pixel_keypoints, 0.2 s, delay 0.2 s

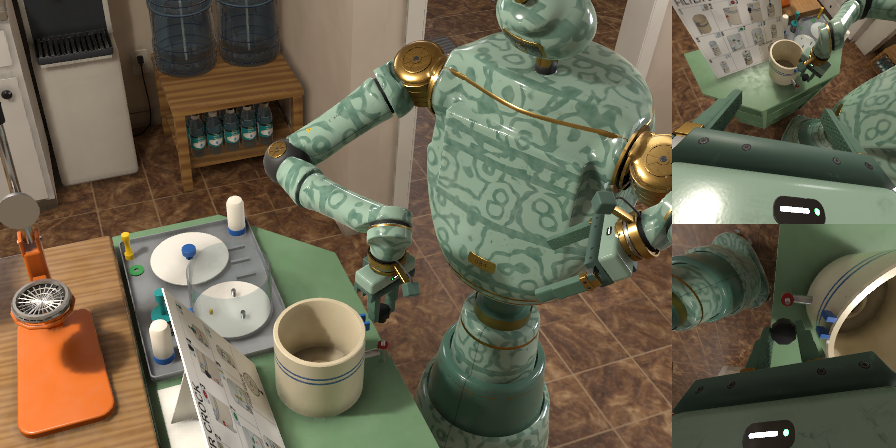R 87 164 1561, -3 75 66, -75 42 -51, 32. L 319 63 1213, -72 34 61, 33 -60 73, 110. Base. Camera 1266, 2 -76 -65

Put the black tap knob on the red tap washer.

R551561496550626491544633501 L788522500 B500500500
